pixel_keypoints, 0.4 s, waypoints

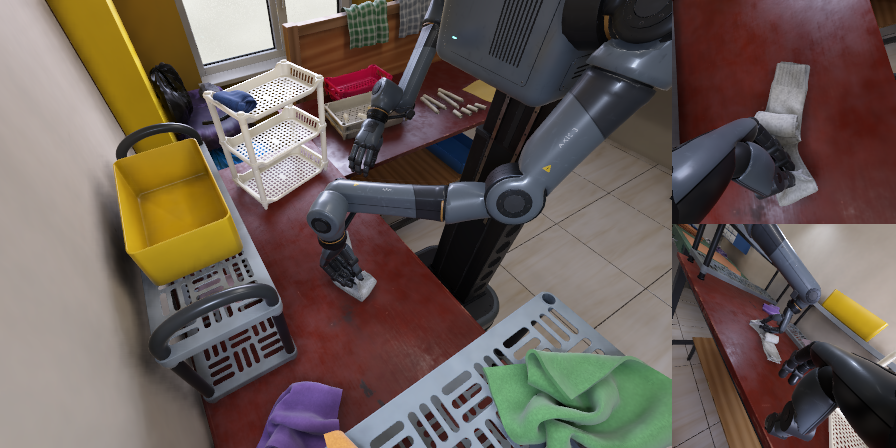R 97 -174 1003, -9 81 58, -47 48 -74, 52, tips 17 13 123, 27 81 125, 6 81 124, -16 81 121. L 49 130 833, 61 74 27, 57 -18 -80, 0, tips 16 -36 124, 24 -50 125, 6 -50 126, -13 -47 121. Base. Camera 743, -3 -66 -75

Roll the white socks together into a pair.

R536357500536407503525421496t500500500i501500499m500499500r500500500 L492524490521576501514575507t501499498i501493500m500491499r499492500 B500500500
